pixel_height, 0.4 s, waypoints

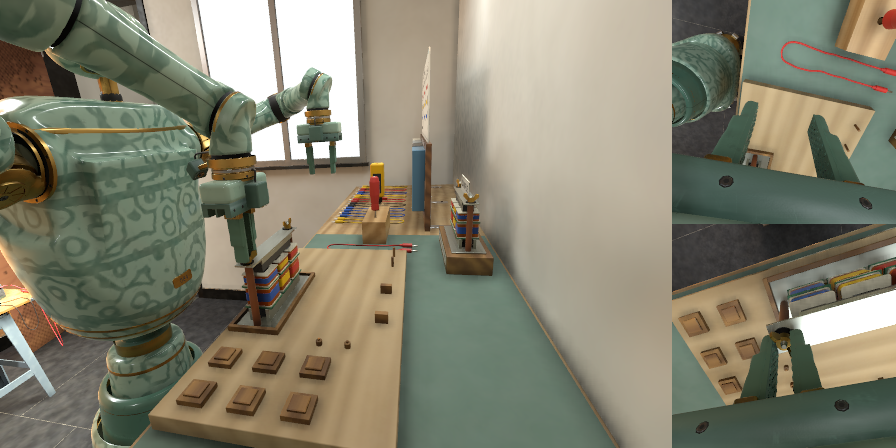R -158 184 483, -1 100 0, 28 0 96, 13. L -44 109 885, 0 100 0, 97 0 -22, 49. Base. Camera 348, -2 29 96, 100 7 0

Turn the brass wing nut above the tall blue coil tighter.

R245251164500502500521 L321168239 B500500500
